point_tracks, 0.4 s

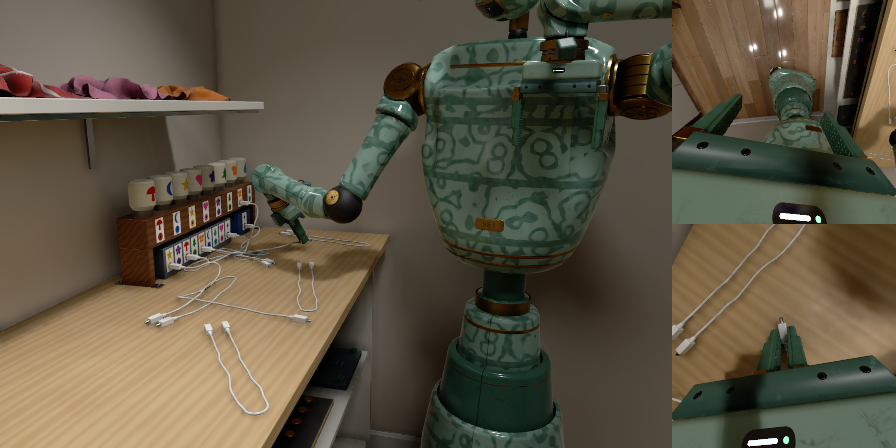R -97 41 1508, 43 79 44, 50 19 -84, 11. L 355 -137 837, 0 97 22, -83 -13 54, 110. Base. Camera 412, 0 -97 -22
0: (282.2, 203.9, 1.456)
1: (299.5, 235.8, 1.521)
2: (304.2, 238.1, 1.495)
10: (561.3, 61.4, 0.810)
11: (513.0, 137.2, 0.872)
12: (598.2, 140.3, 0.802)
base: (0.000, 0.000, 0.000)

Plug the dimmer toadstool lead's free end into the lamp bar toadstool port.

0: (278.0, 199.6, 1.415)
1: (293.1, 231.9, 1.487)
2: (297.8, 233.1, 1.473)
